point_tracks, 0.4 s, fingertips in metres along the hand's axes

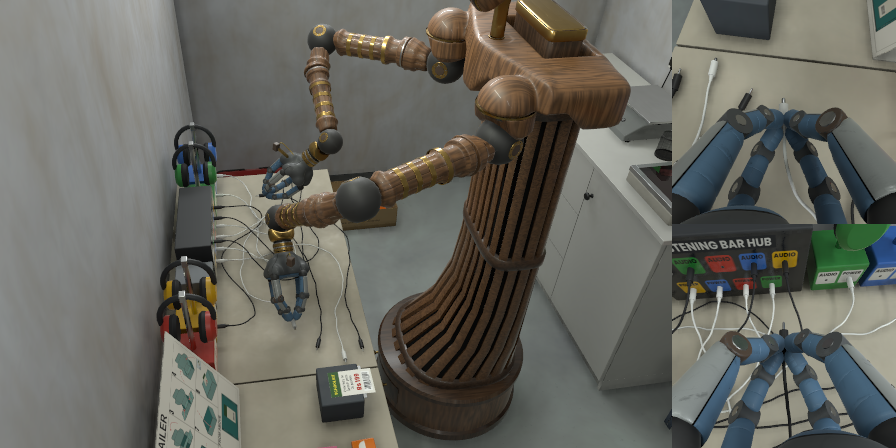R -229 -112 2056, -75 54 38, 42 -6 91, 6, tips 0 -12 179, 13 0 179, 1 13 179, -13 -1 180. L -126 260 1736, 14 98 -13, -53 -3 -85, 7, tips 0 12 179, 13 0 179, 1 -14 180, -15 1 180. Base. Camera 1381, 1 -77 -63
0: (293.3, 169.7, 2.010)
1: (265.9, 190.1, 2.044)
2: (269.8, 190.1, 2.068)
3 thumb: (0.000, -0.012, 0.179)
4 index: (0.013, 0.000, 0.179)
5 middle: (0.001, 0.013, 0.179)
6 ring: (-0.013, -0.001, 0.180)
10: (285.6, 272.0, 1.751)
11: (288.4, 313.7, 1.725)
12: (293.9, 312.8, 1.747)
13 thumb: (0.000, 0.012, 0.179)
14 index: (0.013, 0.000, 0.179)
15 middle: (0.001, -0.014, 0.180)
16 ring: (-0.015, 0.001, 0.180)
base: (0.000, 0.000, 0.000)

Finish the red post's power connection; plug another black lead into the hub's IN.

0: (290.5, 174.8, 1.963)
1: (262.6, 195.4, 1.997)
2: (265.6, 195.3, 2.016)
4 index: (0.012, 0.000, 0.179)
5 middle: (-0.006, 0.001, 0.173)
6 ring: (0.000, 0.007, 0.173)
10: (285.9, 274.7, 1.737)
11: (279.1, 316.5, 1.711)
12: (284.4, 316.9, 1.725)
13 thumb: (0.000, 0.011, 0.179)
14 index: (0.012, 0.000, 0.179)
15 middle: (-0.002, -0.008, 0.177)
16 ring: (-0.007, -0.003, 0.176)
